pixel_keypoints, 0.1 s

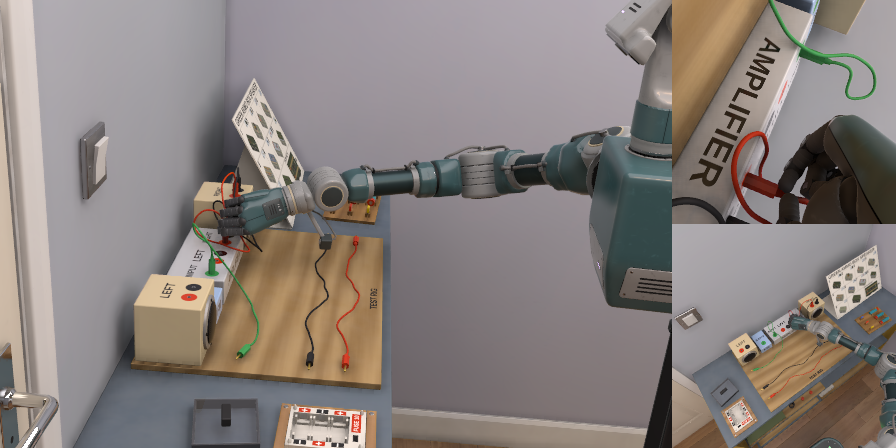R -225 5 1737, -86 14 49, -43 31 -85, 0, tips 12 39 106, 19 52 109, 7 44 71, -10 40 63, -22 39 57. Base. Camera 776, 6 -92 -38

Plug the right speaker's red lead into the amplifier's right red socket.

R436503505390514505384519505t506508496i502491494m500500498r500501498l501500499
